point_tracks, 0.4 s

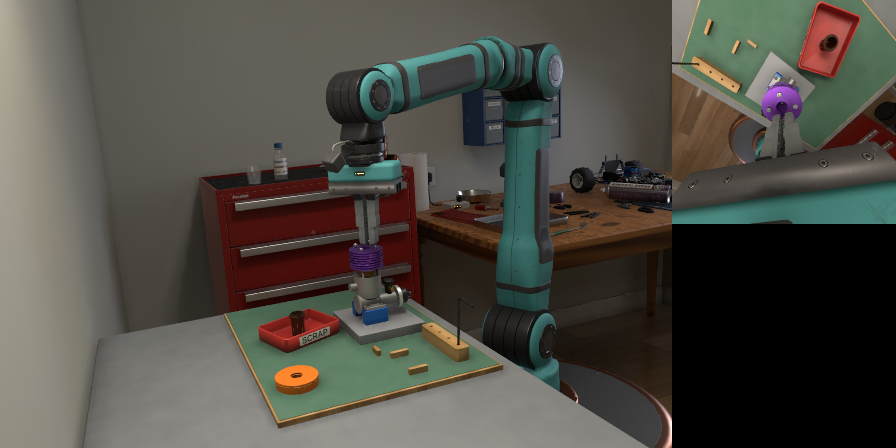R 54 20 930, 8 98 20, -93 0 37, 5. Camera 372, -8 -98 -20
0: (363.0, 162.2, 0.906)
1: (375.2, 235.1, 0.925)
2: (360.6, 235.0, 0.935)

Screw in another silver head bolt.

0: (363.5, 163.7, 0.906)
1: (380.0, 236.6, 0.923)
2: (356.8, 236.3, 0.938)
